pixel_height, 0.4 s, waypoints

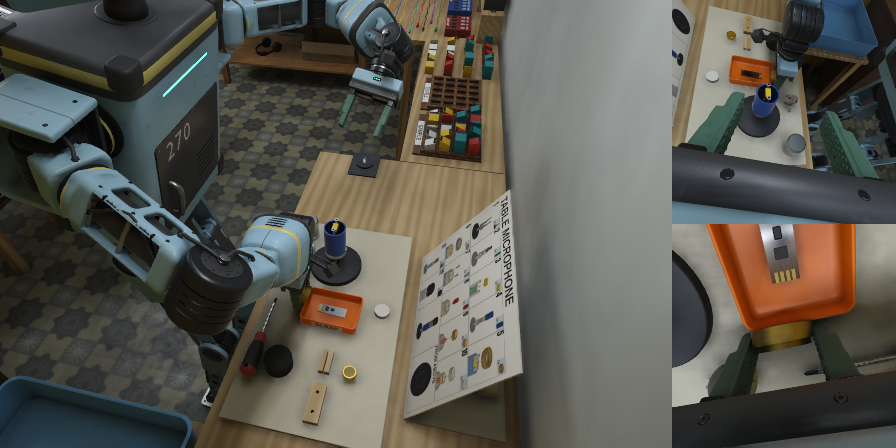R -95 852 617, -1 100 -2, -25 -2 -97, 51. L 44 550 847, -39 57 -72, -91 -11 41, 72. Base. Camera 889, -1 71 70, 100 2 0

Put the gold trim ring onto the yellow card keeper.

R300292042501499500490 L359127337502498505500 B500500500
